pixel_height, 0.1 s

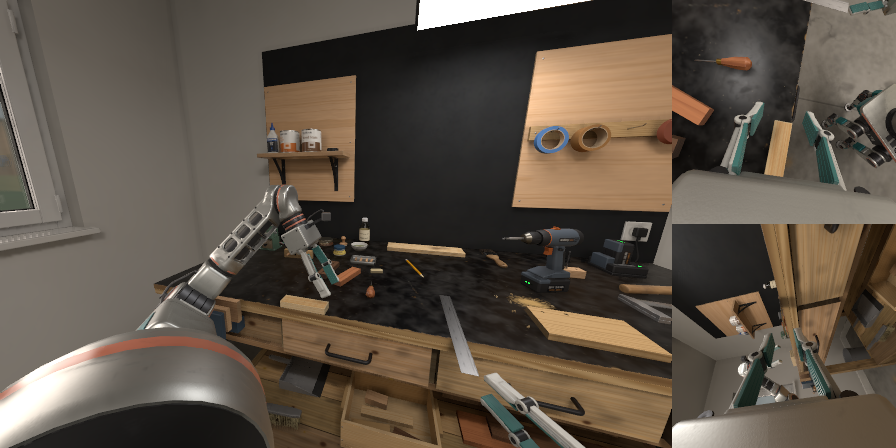R 278 371 318, -26 0 97, 0 100 0, 35. L -21 289 574, 48 87 -14, -29 1 -96, 69. Camera 371, 0 20 98, 100 0 0

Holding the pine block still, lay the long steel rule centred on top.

R496395000500500500500 L303280080500500502500
